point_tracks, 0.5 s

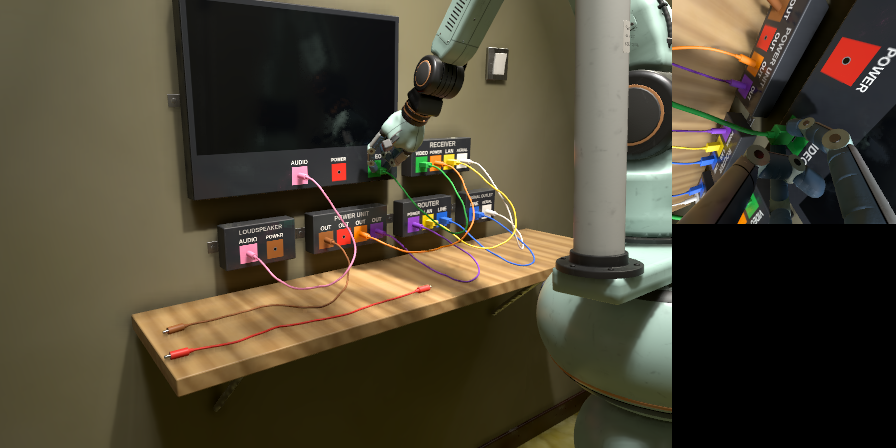R 104 -130 1147, -38 61 70, -41 -78 47, 24, tips 0 28 102, 16 2 147, -15 0 146. Base. Camera 1171, -1 -98 -22
0: (405.6, 126.8, 1.063)
1: (385.0, 173.0, 1.137)
2: (376.4, 159.1, 1.157)
3: (0.000, 0.028, 0.102)
4: (0.016, 0.002, 0.147)
5: (-0.015, 0.000, 0.146)
base: (0.000, 0.000, 0.000)

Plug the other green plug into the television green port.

0: (405.5, 126.7, 1.063)
1: (386.1, 174.7, 1.134)
2: (375.3, 157.3, 1.160)
3: (0.000, 0.029, 0.102)
4: (0.021, 0.009, 0.146)
5: (-0.021, 0.009, 0.146)
